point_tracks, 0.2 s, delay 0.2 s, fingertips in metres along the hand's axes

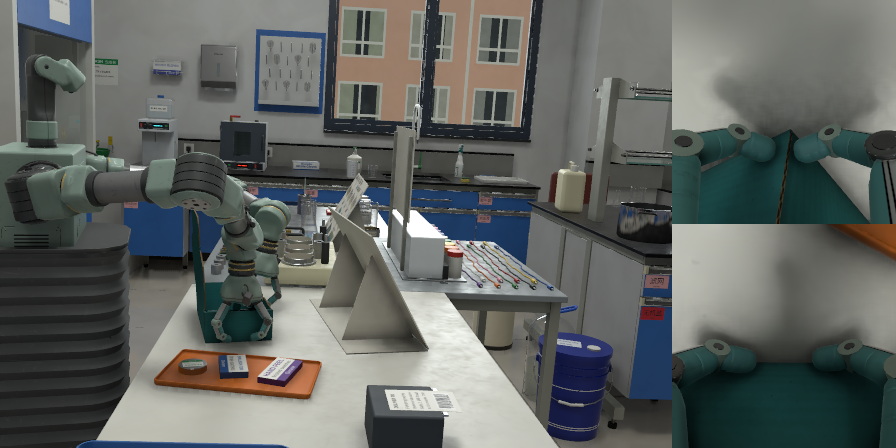R -218 260 1540, -4 99 13, -97 -7 22, 51, tips 0 -33 133, 29 17 135, -30 17 134. L -218 215 1761, -24 97 7, 96 22 20, 21, tips 0 17 128, 15 -8 128, -19 -9 131. Base. Camera 1389, 5 -98 -17
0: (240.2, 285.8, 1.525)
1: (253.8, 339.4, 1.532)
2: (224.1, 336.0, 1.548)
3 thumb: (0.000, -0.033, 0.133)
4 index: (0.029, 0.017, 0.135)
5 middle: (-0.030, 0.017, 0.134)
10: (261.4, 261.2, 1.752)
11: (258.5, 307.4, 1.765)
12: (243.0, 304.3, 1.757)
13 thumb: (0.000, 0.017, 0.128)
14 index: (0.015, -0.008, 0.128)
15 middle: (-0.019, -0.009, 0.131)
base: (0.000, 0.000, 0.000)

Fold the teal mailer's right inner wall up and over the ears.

0: (239.8, 288.5, 1.526)
1: (255.6, 342.5, 1.531)
2: (221.2, 338.6, 1.549)
4 index: (0.029, 0.016, 0.135)
5 middle: (-0.044, 0.027, 0.142)
10: (262.3, 261.4, 1.753)
11: (256.6, 307.0, 1.765)
12: (246.7, 305.1, 1.760)
13 thumb: (0.000, 0.016, 0.127)
14 index: (0.005, -0.004, 0.121)
15 middle: (-0.008, -0.005, 0.124)
